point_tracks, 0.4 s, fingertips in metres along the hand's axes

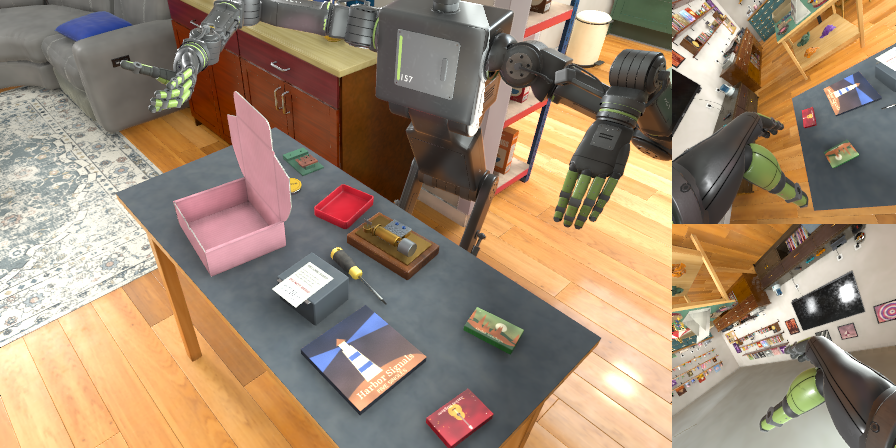R -364 -259 953, -67 22 -71, 59 74 -33, 96, tips 15 -12 123, 21 106 124, 4 106 125, -13 107 122, -28 104 102. L 409 -43 882, 1 76 65, 58 -54 62, 96, tips 15 12 123, 21 -106 124, 4 -106 125, -13 -107 122, -28 -104 102. Base. Camera 898, -1 -76 -65
0: (195.9, 82.8, 1.038)
1: (126.2, 64.4, 0.972)
2: (154.8, 104.7, 0.933)
3 thumb: (0.015, -0.012, 0.123)
4 index: (0.021, 0.106, 0.124)
5 middle: (0.004, 0.106, 0.125)
6 ring: (-0.013, 0.107, 0.122)
7 little: (-0.028, 0.104, 0.102)
10: (593.9, 137.6, 0.804)
11: (581.2, 181.6, 0.917)
12: (561.7, 215.6, 0.846)
13 thumb: (0.015, 0.012, 0.123)
14 index: (0.021, -0.106, 0.124)
15 middle: (0.004, -0.106, 0.125)
16 ring: (-0.013, -0.107, 0.122)
17 little: (-0.028, -0.104, 0.102)
base: (0.000, 0.000, 0.000)

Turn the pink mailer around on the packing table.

0: (163.4, 80.5, 1.089)
1: (109.2, 83.3, 1.120)
2: (104.3, 105.6, 1.032)
10: (593.6, 137.4, 0.804)
11: (580.9, 181.5, 0.918)
12: (561.3, 215.4, 0.846)
